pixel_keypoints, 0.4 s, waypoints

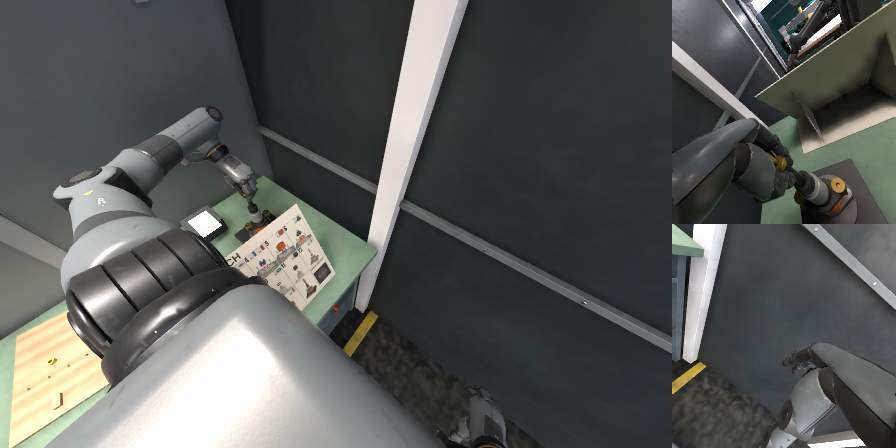R 305 459 543, -1 62 79, 64 -60 47, 96, tips 17 -13 122, 29 106 123, 6 107 125, -18 107 121. L -299 -95 752, 5 64 76, -91 -28 30, 1, tips 17 -37 122, 25 -60 125, 6 -50 123, -14 -43 56. Base. Head 40 52. Camera 1544, 0 -62 -78

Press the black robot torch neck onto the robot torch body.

R651785500614818500632746500t500500500i500500500m500500500r500500500 L397414509410458506412459510t504479491i498523489m500498501r500500500 B500500500
